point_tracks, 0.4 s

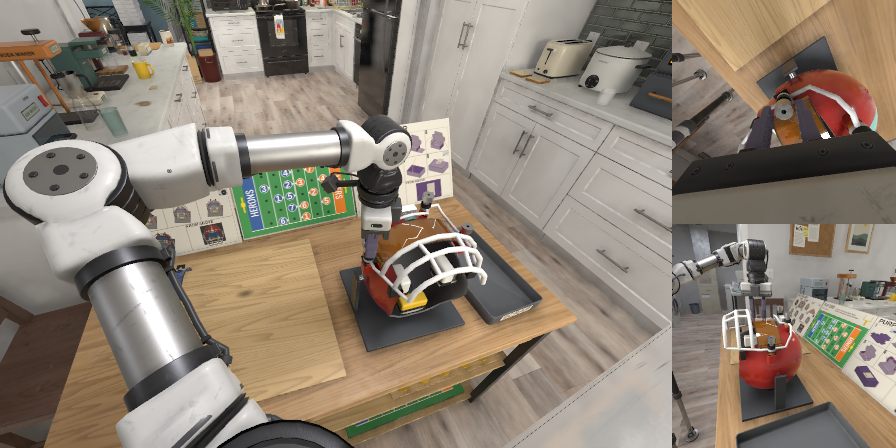R 70 42 575, -1 73 68, 7 -68 73, 31. Base. Head -25 43. Camera 701, 0 -73 -68
0: (375.4, 196.9, 0.493)
1: (369.6, 253.4, 0.556)
2: (369.1, 234.7, 0.593)
base: (0.000, 0.000, 0.000)
head: (-0.443, 0.751)

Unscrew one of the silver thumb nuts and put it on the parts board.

0: (375.3, 197.5, 0.493)
1: (363.0, 252.1, 0.560)
2: (375.3, 236.6, 0.591)
head: (-0.446, 0.750)
